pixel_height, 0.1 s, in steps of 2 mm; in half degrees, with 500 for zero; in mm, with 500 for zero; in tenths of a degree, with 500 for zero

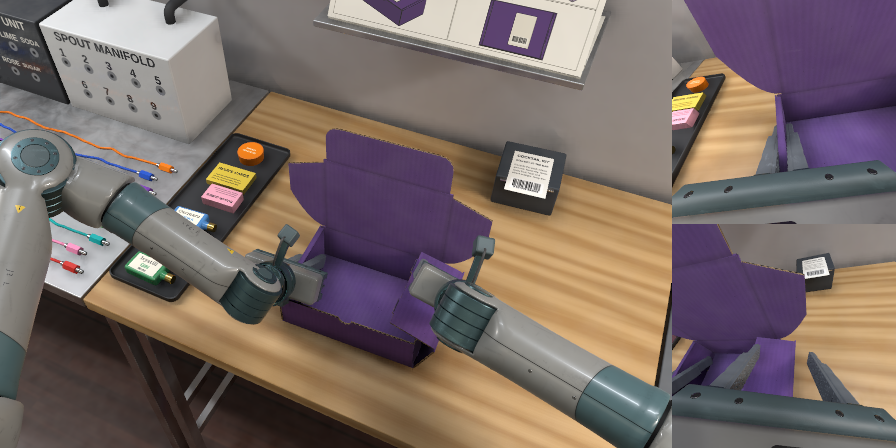R 164 828 621, 8 68 72, 87 30 -38, 87. L -59 902 730, 31 61 73, 92 1 -40, 9. Base. Camera 1785, -2 74 67, 100 2 0

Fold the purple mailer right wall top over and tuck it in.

R440281472504500502497 L315262436505500499491 B500500500
